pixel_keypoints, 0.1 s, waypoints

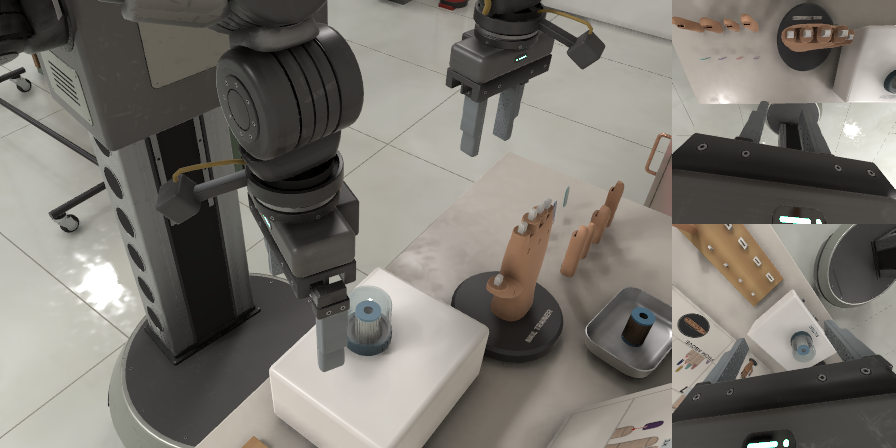R -28 70 544, 1 75 66, -41 -60 69, 106. L 173 -101 722, 0 75 67, -80 40 -45, 44. Camera 1375, -1 -75 -66

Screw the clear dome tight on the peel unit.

R406493435450750437397578451 L667221500629382500667355500
